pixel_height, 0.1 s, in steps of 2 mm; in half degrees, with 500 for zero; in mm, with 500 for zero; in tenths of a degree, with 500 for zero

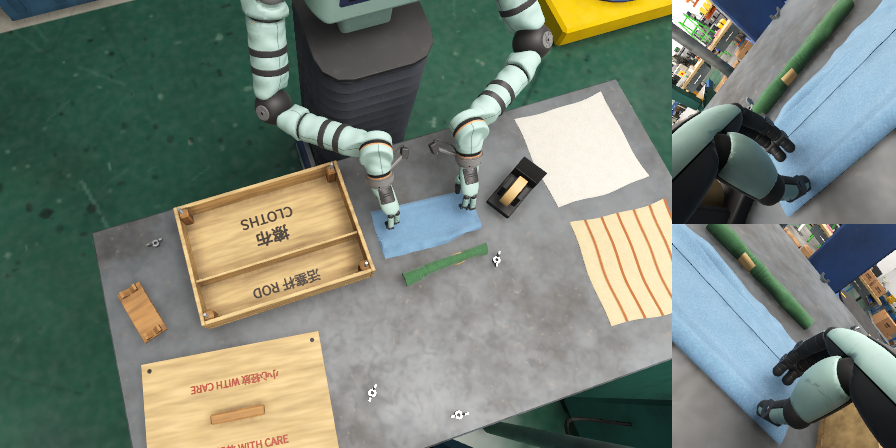R 144 1216 421, 2 100 -4, 29 -5 -96, 27, tips 13 19 105, 18 59 105, 3 60 105. L 332 1216 468, 1 100 -4, -26 5 97, 27, tips 13 -20 104, 18 -59 105, 4 -59 105. Base. Camera 2091, 1 95 31, 100 -1 0

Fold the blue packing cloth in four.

R387215433501500501499t500500500i500500500m501499500 L459198433499500500501t500500500i500500500m500500500 B500500500
